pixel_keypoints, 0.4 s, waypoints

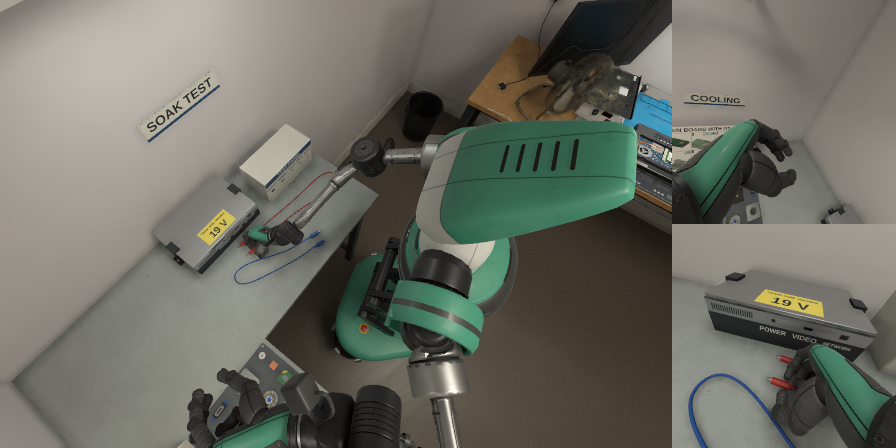R -289 96 1111, -34 66 67, -74 -63 25, 7, tips 18 31 106, 18 63 107, 6 43 74, -10 40 66, -22 39 60. L -159 217 416, -64 -26 72, 65 -68 33, 18, tips 15 -30 125, 23 -64 125, 6 -64 125, -10 -40 66, -21 -39 60. Base. Camera 1059, 4 -41 -91

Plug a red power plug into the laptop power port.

R423507502419542503415538501t499504501i500496501m500500500r500500500l500500500 L420852500391724502365765498t500500500i500500500m500500500r500500500l500500500 B500500500
